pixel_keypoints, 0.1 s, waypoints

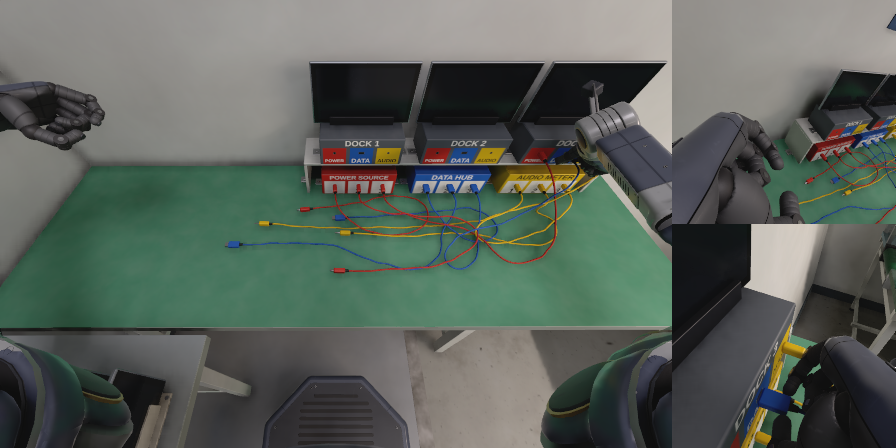R 586 -156 685, 0 14 99, 100 -3 0, 10, tips 15 29 106, 18 64 109, 7 45 63, -11 43 56, -22 42 51. L -384 -145 435, 81 46 36, -19 79 -58, 12, tips 18 -28 107, 17 -66 108, 6 -43 74, -10 -40 66, -21 -39 59. Base. Head 0 54. Camera 1407, 0 -59 -81

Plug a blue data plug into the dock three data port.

R782381492728411493736411493t502501500i500501500m500498508r501498505l500498504 L165291497251374495268353502t500500501i500500500m500500500r500500500l500500499 B500500500 E499499
